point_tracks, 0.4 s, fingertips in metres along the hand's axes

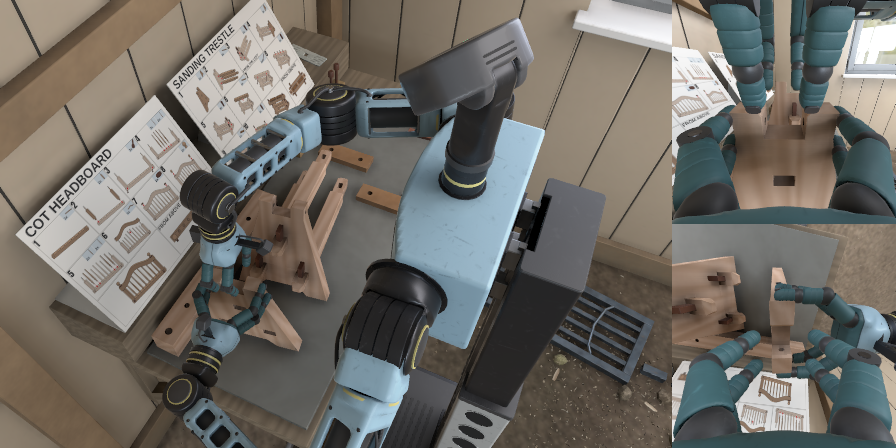R -194 91 1061, 0 60 80, -25 77 -58, 49, tips 18 -32 131, 19 33 131, -19 33 131, -19 -33 131. L -193 123 1099, 26 -79 55, 96 21 -16, 93, tips 19 55 132, 19 -54 132, -19 -60 133, -19 61 132. Base. Camera 1201, 0 -60 -80
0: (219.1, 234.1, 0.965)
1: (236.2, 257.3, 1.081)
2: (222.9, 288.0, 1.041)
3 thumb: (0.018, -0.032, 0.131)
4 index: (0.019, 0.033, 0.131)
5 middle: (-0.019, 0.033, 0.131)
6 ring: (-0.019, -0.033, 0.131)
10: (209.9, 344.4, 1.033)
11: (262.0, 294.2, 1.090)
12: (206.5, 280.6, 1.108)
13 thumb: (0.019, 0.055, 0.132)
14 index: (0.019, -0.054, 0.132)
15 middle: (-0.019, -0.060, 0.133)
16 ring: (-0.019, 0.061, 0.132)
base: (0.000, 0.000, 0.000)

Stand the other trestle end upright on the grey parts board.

0: (219.2, 234.0, 0.965)
1: (236.3, 257.2, 1.081)
2: (223.0, 288.0, 1.040)
10: (212.4, 335.1, 1.035)
11: (261.1, 286.7, 1.099)
12: (213.2, 274.9, 1.115)
13 thumb: (0.020, 0.016, 0.131)
14 index: (0.017, 0.006, 0.122)
15 middle: (-0.021, -0.009, 0.132)
16 ring: (-0.021, 0.015, 0.133)
